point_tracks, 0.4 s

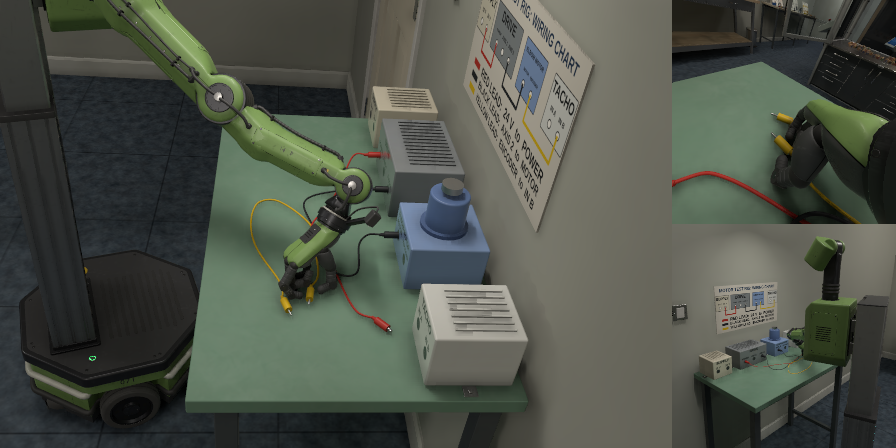R -48 136 1247, 5 93 36, -92 18 -35, 16, tips 17 25 106, 17 69 107, 6 43 74, -10 40 66. Base. Camera 857, 9 -79 -60
0: (305.1, 236.6, 1.204)
1: (318.3, 294.3, 1.254)
2: (300.2, 298.6, 1.241)
3: (0.017, 0.025, 0.106)
4: (0.017, 0.069, 0.107)
5: (0.006, 0.043, 0.074)
6: (-0.010, 0.040, 0.066)
base: (0.000, 0.000, 0.000)

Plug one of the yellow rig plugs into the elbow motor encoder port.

0: (305.4, 237.2, 1.205)
1: (317.2, 295.3, 1.253)
2: (303.0, 298.9, 1.243)
3: (0.017, 0.030, 0.106)
4: (0.017, 0.064, 0.107)
5: (0.006, 0.044, 0.075)
